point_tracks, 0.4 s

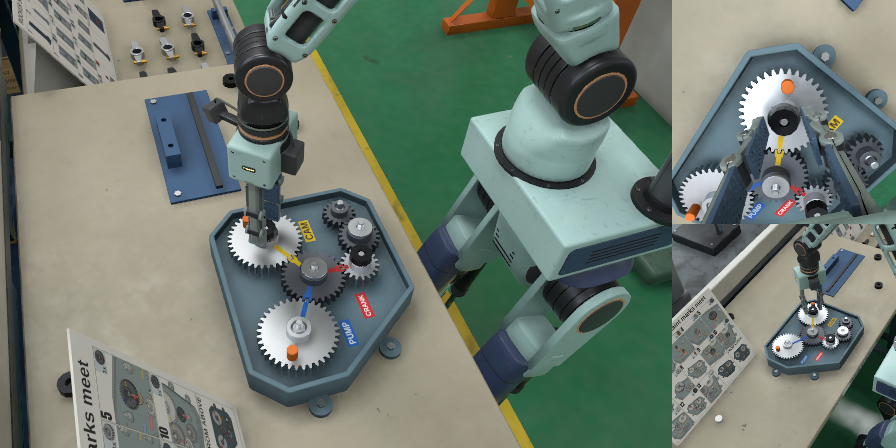R -104 -5 967, -7 64 76, 32 -71 63, 41. Base. Camera 828, 7 -65 -75
0: (263.1, 161.6, 0.875)
1: (255.7, 234.7, 0.948)
2: (272.0, 205.4, 0.986)
base: (0.000, 0.000, 0.000)

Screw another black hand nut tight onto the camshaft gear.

0: (262.7, 161.8, 0.876)
1: (258.5, 229.2, 0.955)
2: (268.7, 211.0, 0.979)
